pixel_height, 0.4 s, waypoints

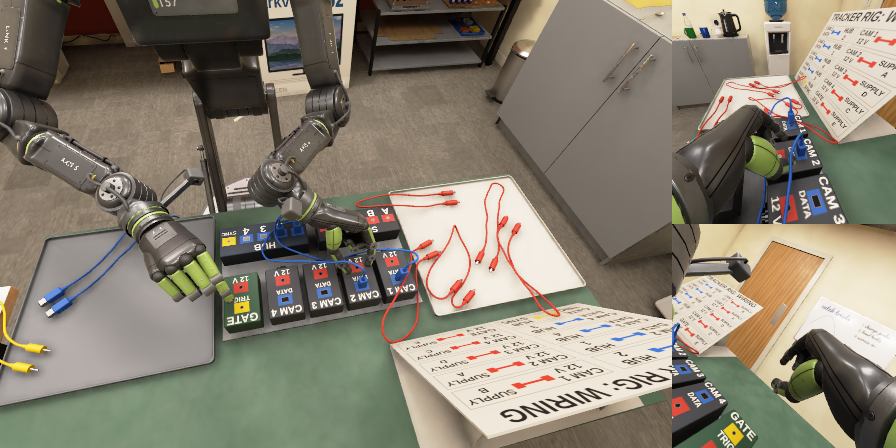R -147 460 182, 56 67 -50, 46 -74 -48, 13, tips 15 27 124, 15 67 125, 6 44 74, -10 40 66, -21 39 60. L 68 540 277, 30 79 -54, -94 13 -32, 14, tips 15 -26 124, 15 -66 125, 6 -43 73, -10 -40 65, -22 -39 57. Base. Camera 625, 4 82 56, 100 -5 0

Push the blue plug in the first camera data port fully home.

R223293165500500500501t500500499i501500500m500500500r500500499l500500500 L357242134500500500499t501499500i500500500m500500502r500500501l501500503 B500500500
